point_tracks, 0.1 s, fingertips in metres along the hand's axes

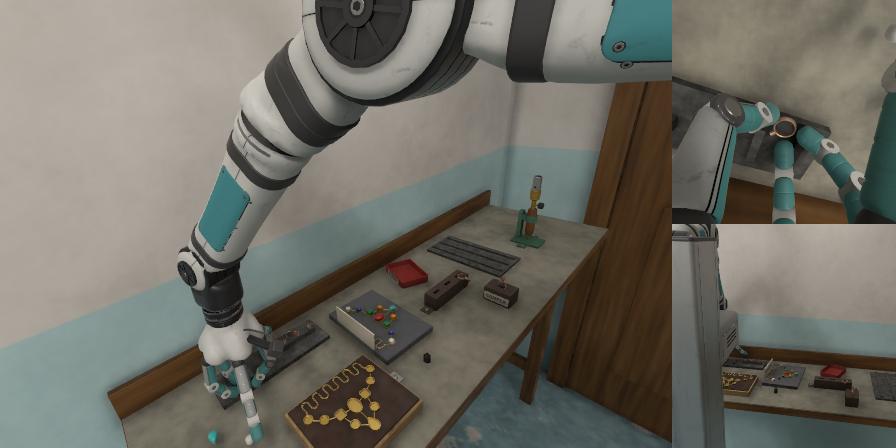R -166 286 580, 9 91 40, -99 14 -8, 25, tips 0 -20 146, 113 -37 129, 12 16 147, -12 17 147, -112 -36 130. Base. Camera 501, -9 -91 -40
0: (228.4, 329.0, 0.532)
1: (255.8, 378.8, 0.582)
2: (230.7, 383.1, 0.578)
3 thumb: (0.000, -0.020, 0.146)
4 index: (0.113, -0.037, 0.129)
5 middle: (0.012, 0.016, 0.147)
6 ring: (-0.012, 0.017, 0.147)
7 little: (-0.112, -0.036, 0.130)
base: (0.000, 0.000, 0.000)

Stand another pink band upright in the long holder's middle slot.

0: (228.8, 329.5, 0.533)
1: (255.0, 379.4, 0.582)
2: (232.2, 383.4, 0.579)
3 thumb: (0.000, -0.018, 0.146)
5 middle: (0.010, 0.014, 0.147)
6 ring: (-0.010, 0.014, 0.147)
7 little: (-0.113, -0.036, 0.129)
